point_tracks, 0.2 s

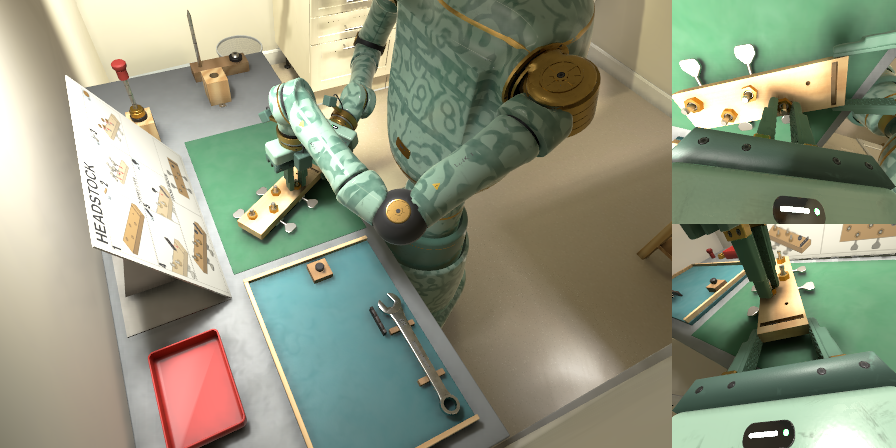R -56 -135 1017, -53 82 -23, -84 -45 30, 63. L -88 -92 947, -5 61 79, 85 -39 36, 18. Base. Camera 751, 5 -61 -79
0: (338.0, 127.3, 1.044)
1: (325.9, 173.5, 1.004)
2: (297.2, 159.0, 1.029)
10: (293.6, 139.3, 0.853)
11: (302.6, 178.0, 0.954)
12: (287.4, 184.2, 0.941)
base: (0.000, 0.000, 0.000)

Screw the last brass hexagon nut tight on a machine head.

0: (337.8, 127.5, 1.044)
1: (324.1, 172.9, 1.006)
2: (298.8, 160.1, 1.028)
10: (293.6, 138.7, 0.853)
11: (299.0, 179.0, 0.951)
12: (291.0, 182.2, 0.944)
